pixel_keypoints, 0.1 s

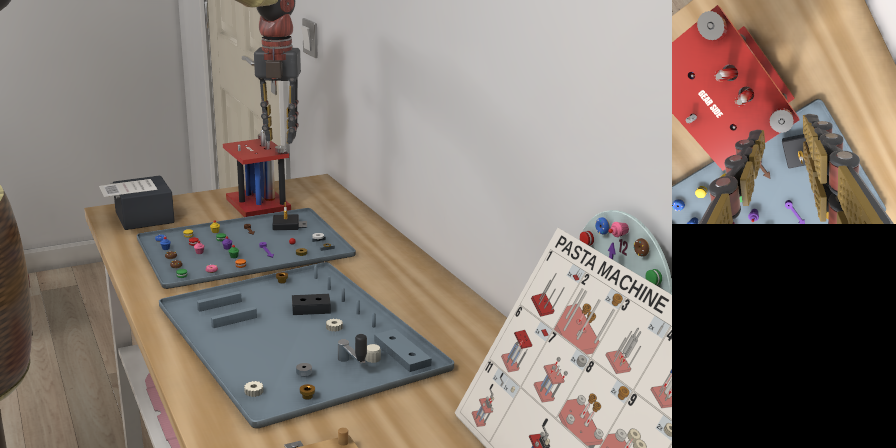R -122 -201 2013, 1 93 37, 99 4 -13, 36. Base. Camera 745, -1 -93 -37

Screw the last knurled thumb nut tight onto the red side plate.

R442271480431354479457353481 B500500500
